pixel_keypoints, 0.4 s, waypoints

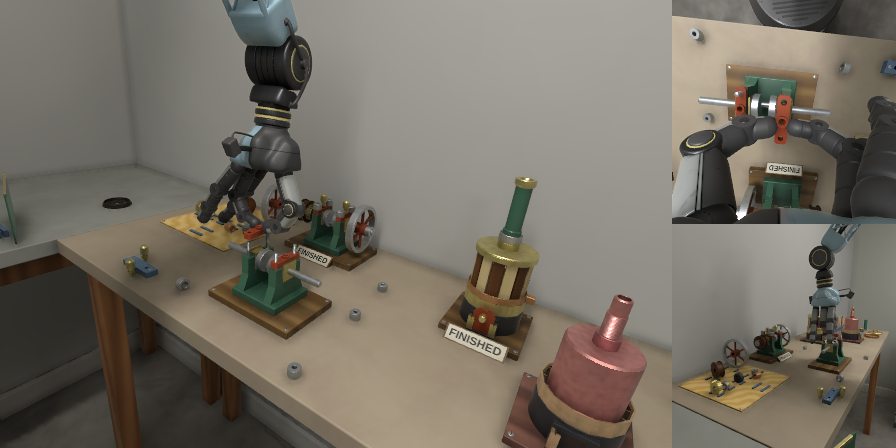R -133 9 666, -15 97 20, -85 -23 48, 10, tips 0 -20 158, 30 108 169, 0 13 159, -30 111 168. Base. Camera 1253, 9 -93 -36

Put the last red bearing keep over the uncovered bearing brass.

R432411513427514510419510503t500502499i500501500m500496498r500505496 B500500501
